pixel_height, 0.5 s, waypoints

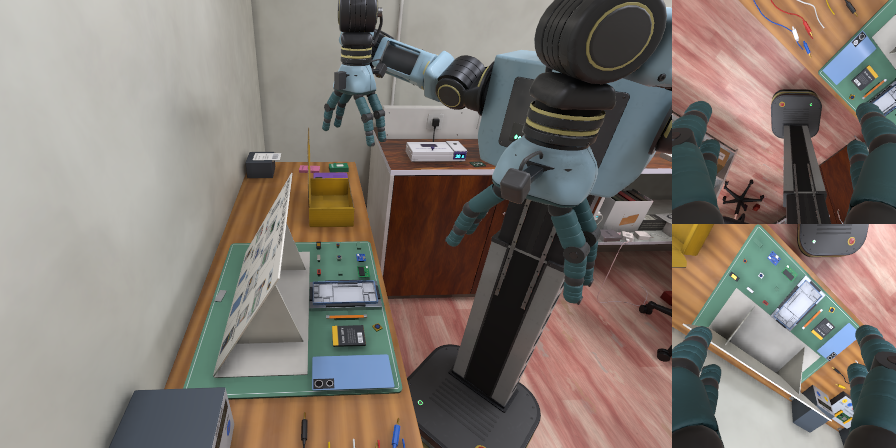R 41 250 767, 0 100 0, 70 0 -71, 112, tips 19 -66 131, 19 66 131, -19 66 131, -19 -66 131. L 206 245 325, 0 100 0, -70 0 71, 112, tips 19 66 131, 19 -66 131, -19 -66 131, -19 66 131. Base. Camera 676, 1 54 84, 100 -2 0

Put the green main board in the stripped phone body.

R352129426500500500500 L515254431 B531424639
